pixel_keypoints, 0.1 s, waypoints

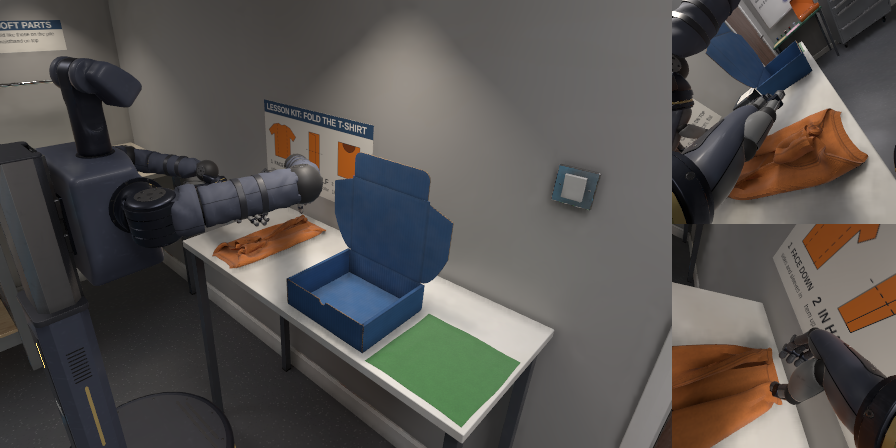R -119 -63 1546, 9 85 52, -2 -52 85, 40, tips 15 19 124, 21 74 125, 4 74 125, -13 75 122, -28 77 109. L -306 17 1442, 20 94 28, -79 -1 61, 30, tips 56 -104 75, 27 -144 97, 5 -154 102, -17 -145 98, -40 -123 85. Base. Camera 1549, 1 -90 -44

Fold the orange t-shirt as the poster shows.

R461425506462480500467466506t500499500i500501500m500502500r500501500l500502500 L396464505403517500412517503t500500500i500500500m500501500r500500500l500500500 B501500500
